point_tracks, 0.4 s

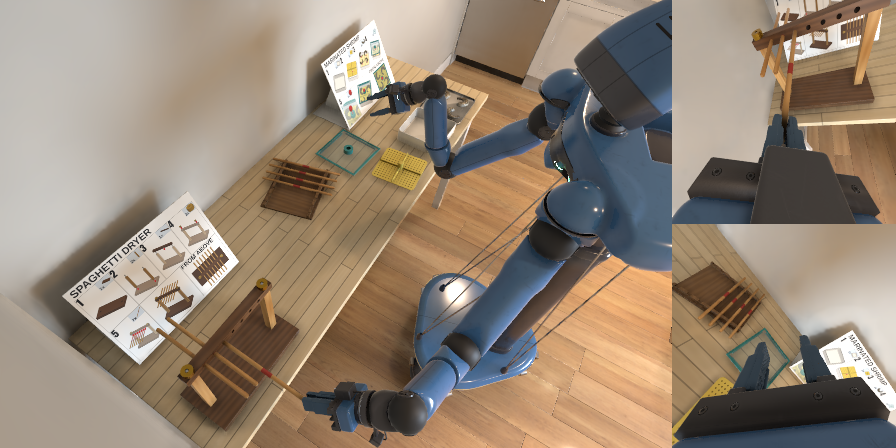R 127 -401 1434, -79 9 61, -20 -97 -12, 44. L -55 385 914, -86 11 50, 46 -28 84, 9. Base. Camera 1234, 4 -59 -81
0: (403.7, 95.4, 1.361)
1: (374.2, 114.5, 1.438)
2: (370.6, 95.7, 1.430)
10: (358.7, 406.2, 0.854)
11: (313.1, 396.3, 0.926)
12: (306.4, 404.6, 0.902)
base: (0.000, 0.000, 0.000)

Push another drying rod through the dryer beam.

0: (403.6, 95.4, 1.361)
1: (374.2, 114.5, 1.438)
2: (370.5, 95.7, 1.431)
10: (351.9, 401.3, 0.858)
11: (306.0, 393.0, 0.927)
12: (301.2, 398.7, 0.910)
